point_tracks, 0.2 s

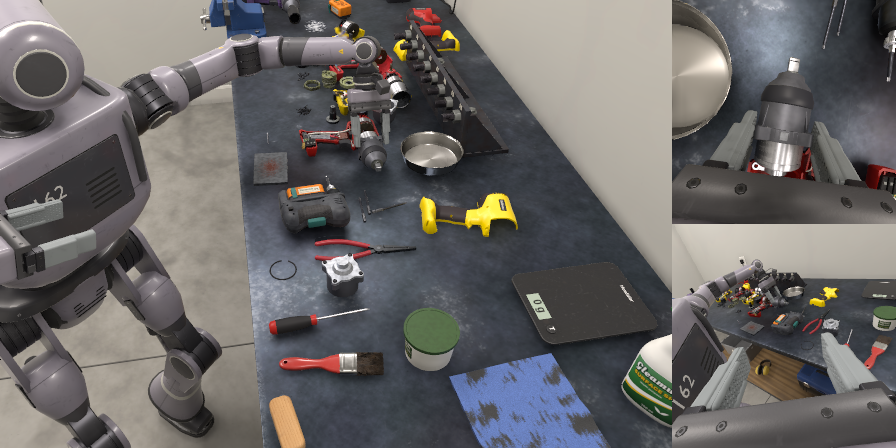R -372 2 837, 66 -29 70, 73 48 -49, 80. L 85 -202 1441, 8 95 31, -99 12 -12, 59. Camera 876, 0 -74 -67
0: (-23.9, 252.3, 0.754)
1: (50.8, 208.2, 0.862)
2: (87.2, 242.4, 0.812)
10: (367.4, 88.3, 1.404)
11: (354.2, 140.7, 1.436)
12: (386.4, 137.4, 1.446)

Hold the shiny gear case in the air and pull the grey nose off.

0: (-9.3, 246.4, 0.765)
1: (63.2, 200.0, 0.869)
2: (99.4, 237.9, 0.823)
10: (367.7, 81.8, 1.389)
11: (357.7, 134.7, 1.421)
12: (384.0, 131.9, 1.429)
